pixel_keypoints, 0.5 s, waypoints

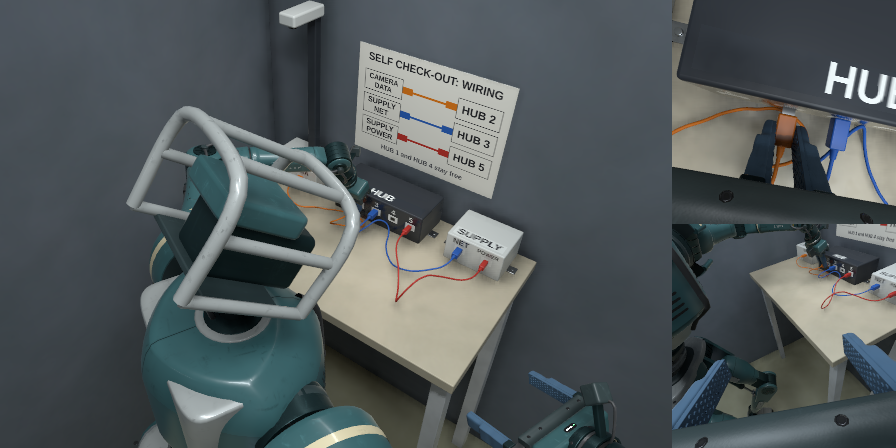R 242 249 778, -49 -22 84, 84 -36 40, 110. L 48 -47 1462, 22 51 83, 80 39 -45, 17. Base. Camera 1808, 3 -77 -64

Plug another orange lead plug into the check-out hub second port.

R742833501 L511430506523471509516467503 B500500500
